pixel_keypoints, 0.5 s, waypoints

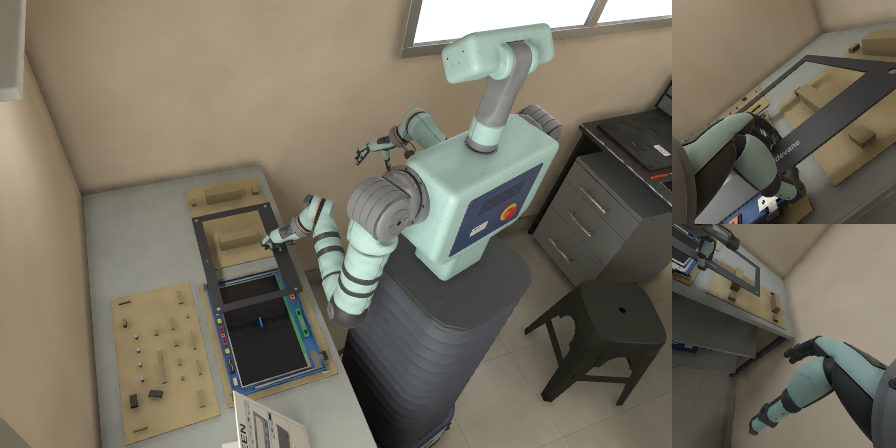R 116 -180 1541, -11 67 74, -96 -26 10, 81, tips 13 -10 103, 18 89 104, 3 90 105. L -167 66 1444, -18 52 84, 93 -19 31, 23, tips 13 -15 90, 14 -64 91, 5 -37 53. Base. Camera 2005, 9 -67 -73

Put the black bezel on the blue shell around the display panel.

R523417461533462472501464451 L462575435462603438451606440t501489498i501510497m500500500 B500500500
